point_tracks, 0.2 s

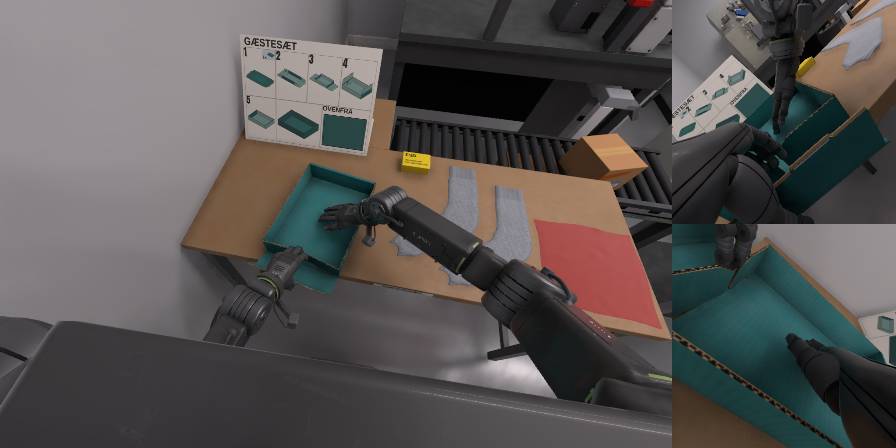R 31 24 770, 5 53 85, -87 -39 30, 23, tips 46 87 62, 22 120 81, 6 125 90, -15 122 81, -33 101 75. L -94 116 676, 10 28 96, -36 91 -22, 60, tips 12 -3 104, 18 -76 105, 3 -76 105, -11 -76 103, -22 -74 92. Base. Head 8 59. Camera 1473, 0 -52 -86
0: (345.3, 206.5, 0.669)
1: (353.2, 234.7, 0.764)
2: (339.5, 228.6, 0.777)
3: (0.046, 0.087, 0.062)
4: (0.022, 0.120, 0.081)
5: (0.006, 0.125, 0.090)
6: (-0.015, 0.122, 0.081)
7: (-0.033, 0.101, 0.075)
10: (282.6, 263.9, 0.562)
11: (290.0, 286.3, 0.667)
12: (302.9, 255.2, 0.685)
13: (0.012, -0.003, 0.104)
14: (0.018, -0.076, 0.105)
15: (0.003, -0.076, 0.105)
16: (-0.011, -0.076, 0.103)
17: (-0.022, -0.074, 0.092)
base: (0.000, 0.000, 0.000)
head: (0.145, 1.027)

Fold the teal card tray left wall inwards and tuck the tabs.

0: (344.4, 207.5, 0.671)
1: (352.8, 235.6, 0.766)
2: (340.0, 230.2, 0.778)
3: (0.047, 0.087, 0.063)
5: (0.011, 0.119, 0.095)
7: (-0.033, 0.101, 0.074)
10: (281.3, 268.7, 0.565)
11: (290.6, 287.2, 0.676)
12: (303.3, 254.3, 0.688)
13: (0.012, 0.001, 0.104)
16: (-0.011, -0.077, 0.103)
17: (-0.023, -0.078, 0.090)
